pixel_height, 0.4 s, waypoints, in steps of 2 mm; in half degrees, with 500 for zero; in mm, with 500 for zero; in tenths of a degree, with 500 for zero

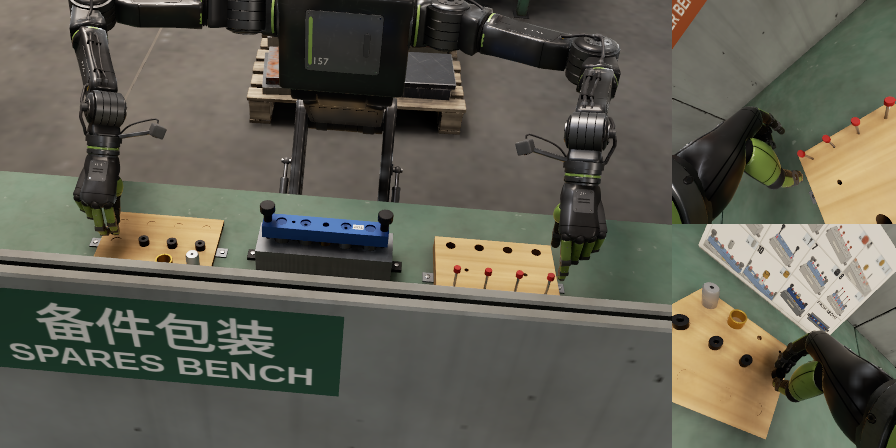R -393 1013 1077, 0 100 0, -8 0 -100, 12, tips 15 32 124, 24 59 126, 7 60 126, -10 42 57, -22 41 51. L 428 924 929, 0 100 -1, 8 1 100, 44, tips 15 -5 124, 15 -86 125, 6 -43 74, -10 -40 66, -21 -39 59. Base. Camera 1869, 3 68 73, 100 -4 0

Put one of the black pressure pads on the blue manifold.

R106195464500500500488t501511497i498493498m500494498r499501499l500501500 L559257472500500500482t500489500i500511500m500500501r500500499l501499499 B500500500
